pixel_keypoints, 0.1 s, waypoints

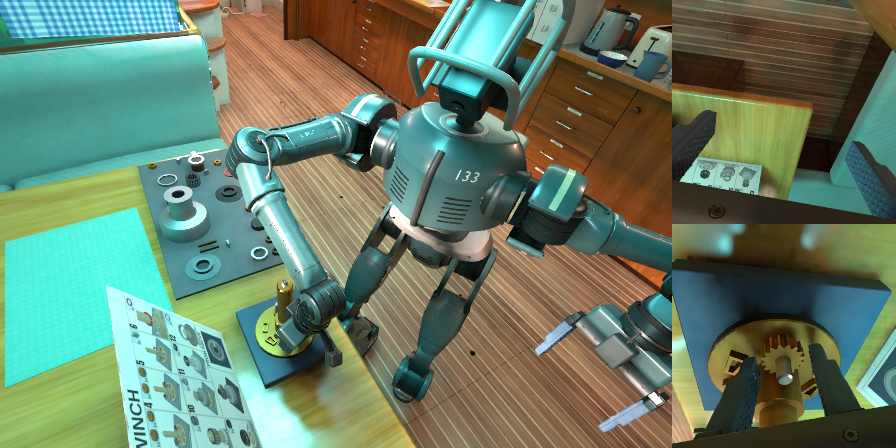R -91 238 775, -34 52 78, -65 47 -59, 42. L 360 240 552, -39 75 53, 39 66 -64, 110. Base. Camera 772, 9 -73 -68

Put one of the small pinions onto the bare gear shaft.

R479627446474641456450674449 L802666499 B500500500
